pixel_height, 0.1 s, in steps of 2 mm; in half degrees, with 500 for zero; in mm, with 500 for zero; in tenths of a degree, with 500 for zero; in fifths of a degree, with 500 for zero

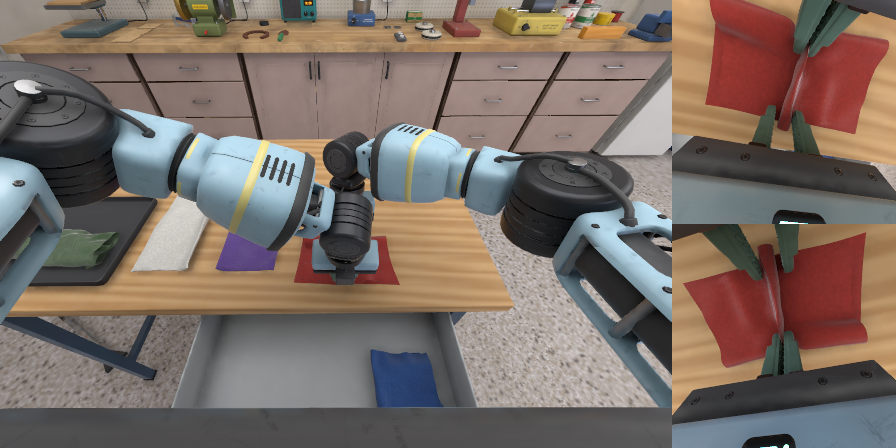R 22 476 367, 0 98 -20, -100 1 1, 4. L 16 477 276, 1 98 20, 100 0 -1, 24. Base. Head 0 49. Camera 1357, 0 75 66, 100 0 0

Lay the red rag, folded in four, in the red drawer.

R345240440500500500496 L343275439 B500500500
